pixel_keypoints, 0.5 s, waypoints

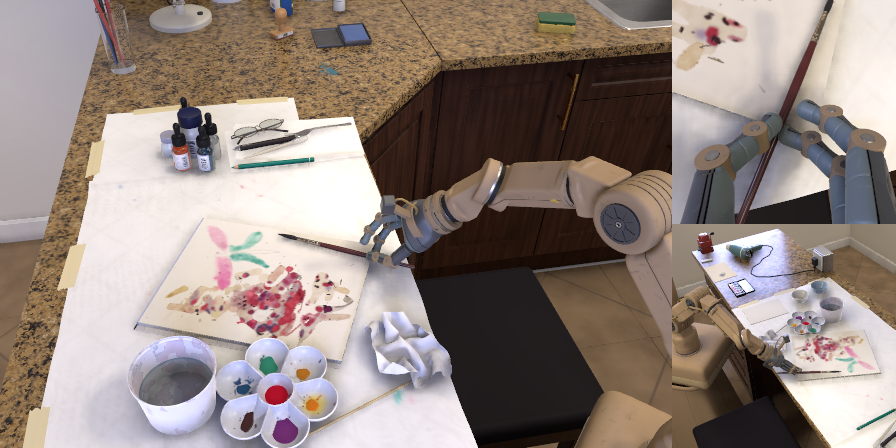R 57 40 985, -69 41 60, -8 -86 50, 3, tips 0 -9 122, 10 16 123, -10 2 119. Camera 688, 0 -77 -64

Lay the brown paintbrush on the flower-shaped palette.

R602506492543565493542531502t500491500i500502500m500515503
